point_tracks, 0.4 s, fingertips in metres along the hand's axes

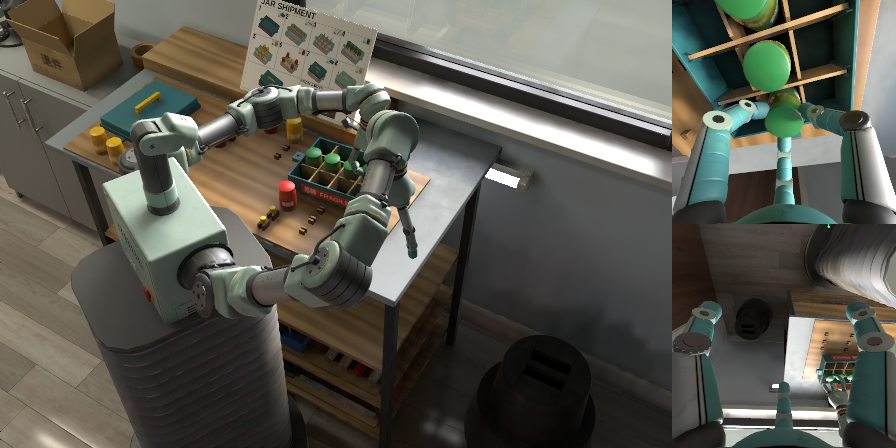R 105 5 1478, 2 69 72, -53 -60 60, 142, tips 0 -82 147, 71 41 147, -71 41 147. L 96 -151 2040, 2 70 72, 22 -70 68, 37, tips 0 27 145, 24 -13 145, -23 -13 145. Base. Camera 2340, -2 -70 -72
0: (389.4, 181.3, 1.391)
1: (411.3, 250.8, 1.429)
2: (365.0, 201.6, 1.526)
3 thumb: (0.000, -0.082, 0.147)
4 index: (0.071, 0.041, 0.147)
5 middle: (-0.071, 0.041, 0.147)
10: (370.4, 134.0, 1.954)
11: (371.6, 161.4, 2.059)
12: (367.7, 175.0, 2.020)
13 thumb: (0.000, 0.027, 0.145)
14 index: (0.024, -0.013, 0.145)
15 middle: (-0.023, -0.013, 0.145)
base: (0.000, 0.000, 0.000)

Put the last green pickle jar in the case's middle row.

0: (389.2, 181.3, 1.391)
1: (411.2, 250.8, 1.429)
2: (364.9, 201.7, 1.526)
10: (370.1, 136.7, 1.960)
11: (370.9, 165.6, 2.060)
12: (368.0, 175.6, 2.031)
13 thumb: (0.000, 0.017, 0.141)
14 index: (0.012, -0.006, 0.140)
15 middle: (-0.012, -0.005, 0.140)
